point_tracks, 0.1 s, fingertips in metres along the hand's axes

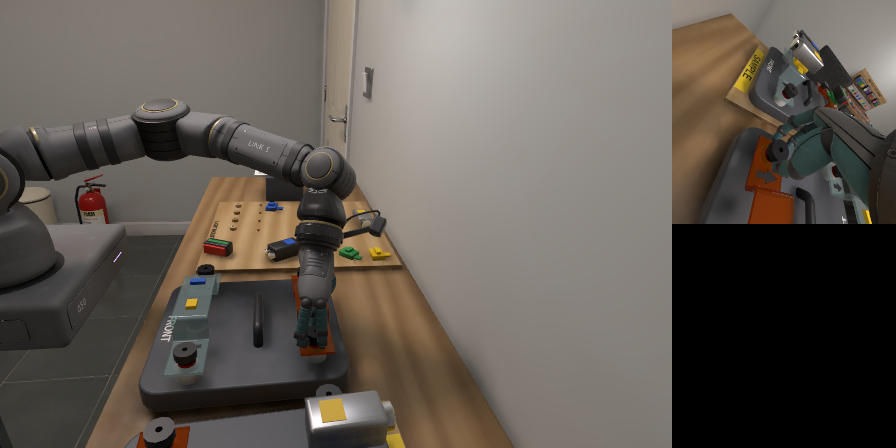R -25 146 537, -5 92 40, -18 39 -91, 19, tips 4 22 104, 23 53 105, 1 53 105. Base. Camera 424, 5 -91 -40
0: (318.8, 252.9, 0.489)
1: (319.1, 323.5, 0.554)
2: (312.6, 341.7, 0.519)
3 thumb: (0.004, 0.022, 0.104)
4 index: (0.023, 0.053, 0.105)
5 middle: (0.001, 0.053, 0.105)
base: (0.000, 0.000, 0.000)

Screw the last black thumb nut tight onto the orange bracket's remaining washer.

0: (319.0, 253.8, 0.489)
1: (319.6, 323.4, 0.556)
2: (312.7, 343.1, 0.518)
3 thumb: (0.004, 0.021, 0.103)
4 index: (0.023, 0.056, 0.104)
5 middle: (0.000, 0.056, 0.105)
